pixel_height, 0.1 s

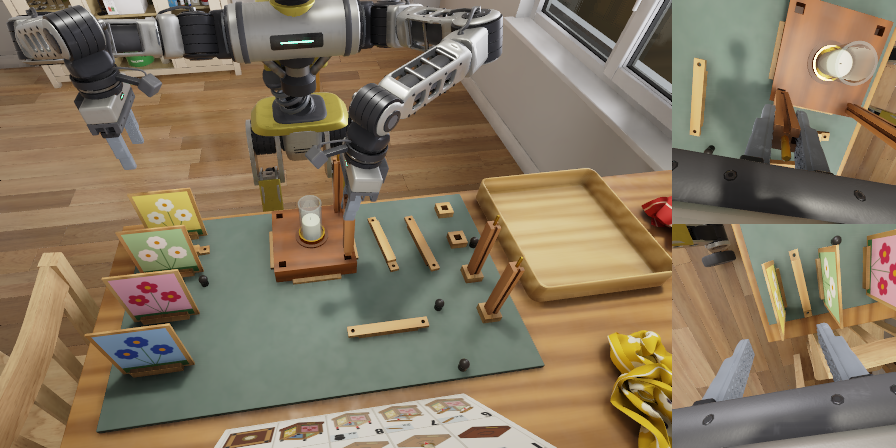R -375 449 574, 0 100 0, 14 0 -99, 65. L 22 528 499, -17 98 -2, -14 0 99, 19. Base. Camera 732, 0 75 66, 100 0 0

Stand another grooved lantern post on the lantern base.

L347209199500500500481 B500500500
